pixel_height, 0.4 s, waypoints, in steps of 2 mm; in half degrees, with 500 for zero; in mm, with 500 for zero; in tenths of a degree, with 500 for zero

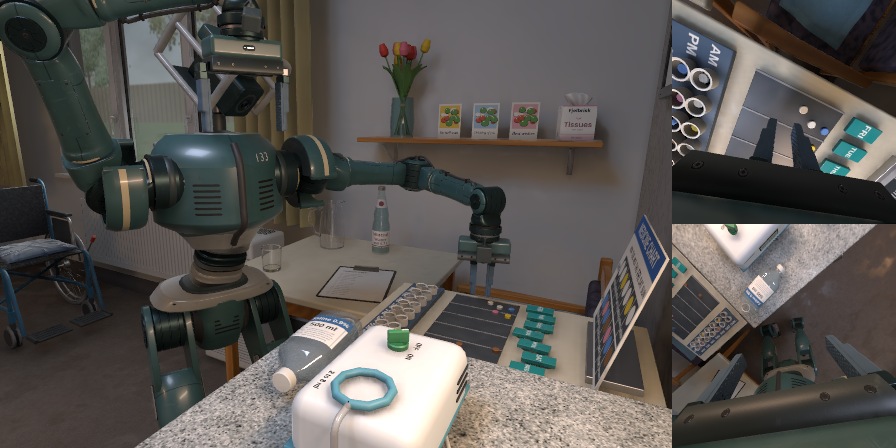R -138 2 693, 0 100 0, -83 0 -56, 110. L 335 378 956, 0 100 0, 96 0 -29, 22. Base. Camera 1287, 0 23 97, 100 0 0

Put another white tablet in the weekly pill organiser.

L490294444500496499500 B500500500
